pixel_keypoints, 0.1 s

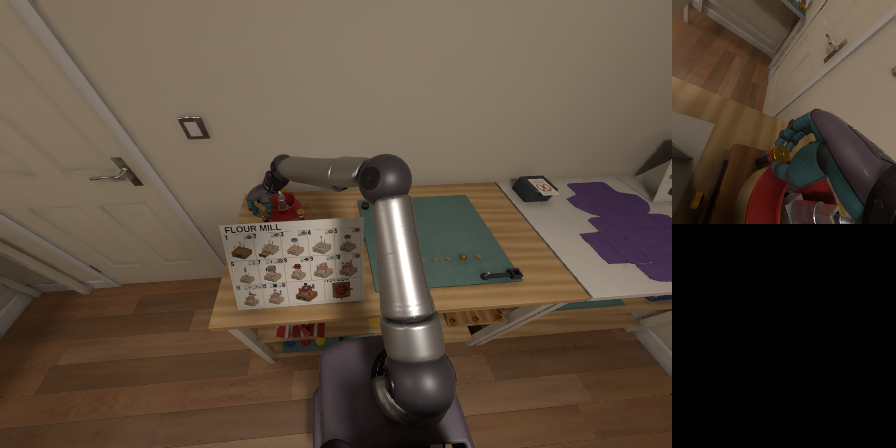R -267 -39 825, 0 65 76, -98 -16 13, 18, tips 15 29 124, 24 63 125, 6 62 125, -10 42 57, -22 41 51. Base. Camera 759, 0 -65 -76

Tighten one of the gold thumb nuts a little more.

R418445499430484500424482498t504532487i498484494m500486493r500502499l501499500 B500500500
